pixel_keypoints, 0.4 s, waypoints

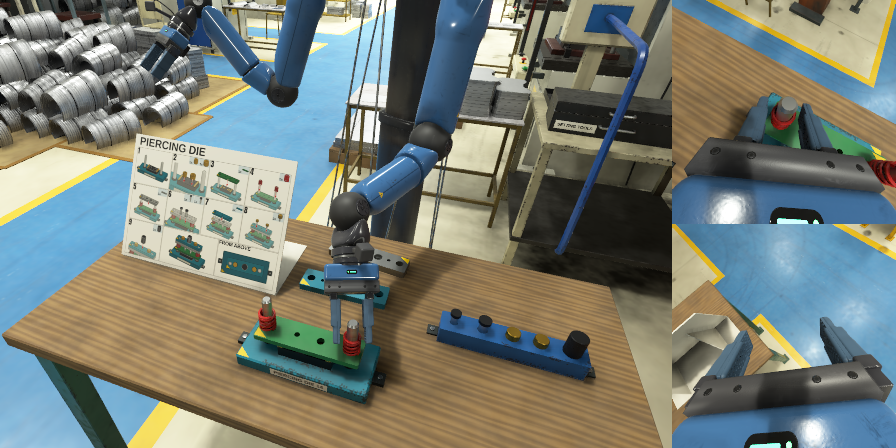R -514 -433 1114, -59 80 4, -60 -47 65, 94. L 28 193 684, 1 97 -26, -100 0 -4, 43. Base. Camera 650, 3 -82 -57

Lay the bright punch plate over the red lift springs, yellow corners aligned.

R341215500 L515531538497630539534629540 B500500500
